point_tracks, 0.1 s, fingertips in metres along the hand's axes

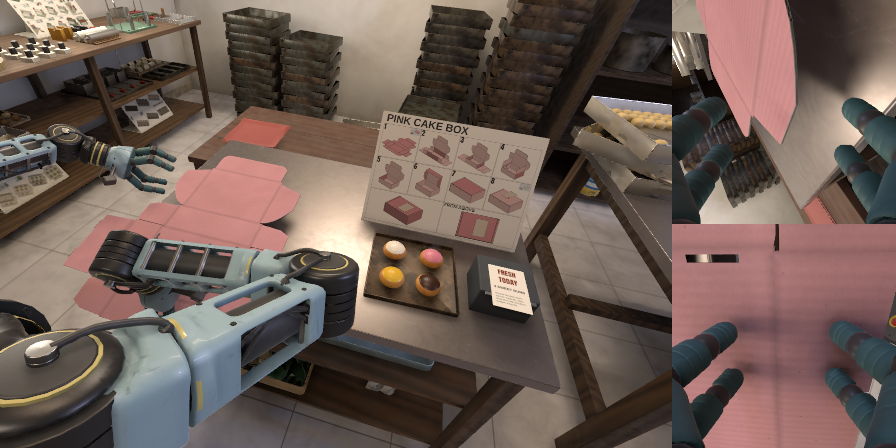R -314 164 672, 1 51 86, -26 83 -49, 59, tips 19 -38 131, 19 37 131, -19 38 131, -19 -38 131. L -469 -135 891, 81 26 53, -57 59 58, 74, tips 19 45 131, 19 -45 131, -19 -45 131, -19 45 131. Base. Camera 1447, 8 -75 -66
0: (155.4, 281.5, 0.569)
1: (192.5, 284.4, 0.691)
2: (173.8, 320.6, 0.653)
3 thumb: (0.019, -0.038, 0.131)
4 index: (0.019, 0.037, 0.131)
5 middle: (-0.019, 0.038, 0.131)
6 ring: (-0.019, -0.038, 0.131)
10: (113.1, 157.8, 0.828)
11: (159.8, 185.1, 0.918)
12: (168.8, 161.9, 0.864)
13 thumb: (0.019, 0.045, 0.131)
14 index: (0.019, -0.045, 0.131)
15 middle: (-0.019, -0.045, 0.131)
16 ring: (-0.019, 0.045, 0.131)
base: (0.000, 0.000, 0.000)

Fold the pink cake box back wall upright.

0: (155.8, 281.6, 0.569)
1: (193.0, 284.0, 0.692)
2: (173.9, 321.2, 0.653)
4 index: (0.019, 0.039, 0.131)
10: (124.9, 167.1, 0.842)
11: (170.1, 192.9, 0.932)
12: (179.3, 169.5, 0.878)
13 thumb: (0.019, 0.046, 0.131)
15 middle: (-0.019, -0.046, 0.131)
16 ring: (-0.019, 0.046, 0.131)
